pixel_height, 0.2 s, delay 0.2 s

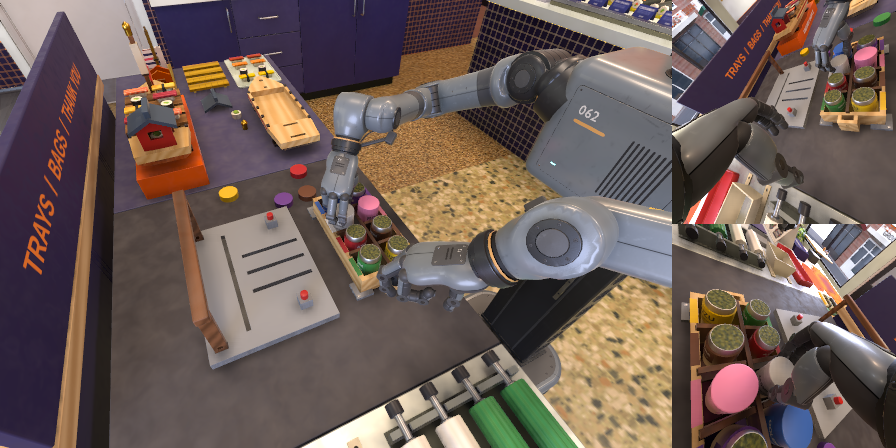R 20 534 542, 0 100 1, -34 1 -94, 41, tips 16 14 123, 26 72 125, 6 71 124, -14 43 56. L 131 430 263, 0 100 0, 93 0 -38, 68, tips 16 -4 124, 27 -88 125, 6 -89 124, -13 -40 66. Base. Camera 620, 0 73 69, 100 -1 0

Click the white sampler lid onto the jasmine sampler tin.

R342208094500500500485t506547483i498475492m500479492r500500500 L421291191500500500501t500500500i500500500m500500500r500500499 B500500500
